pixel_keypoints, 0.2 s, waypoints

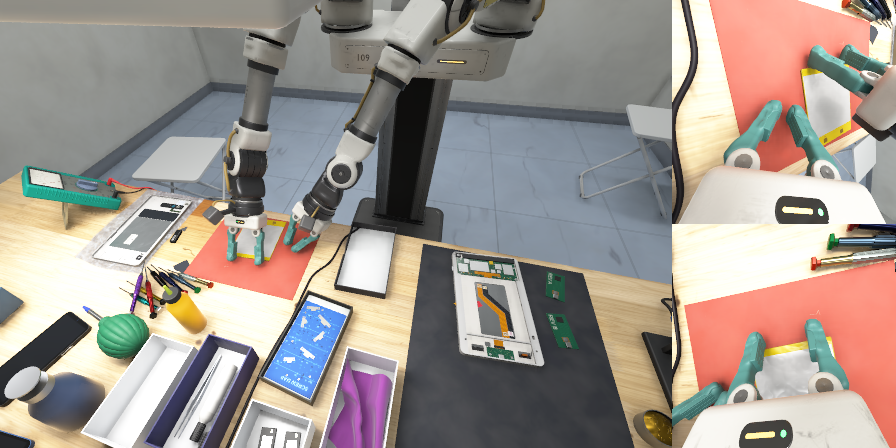R -189 67 635, -8 98 20, -98 -12 18, 45. L -91 40 651, -55 73 40, -74 -65 16, 7. Camera 513, -5 -69 -72

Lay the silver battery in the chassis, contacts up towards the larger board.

R414452520428539521399533521 L487465504452520505462536504
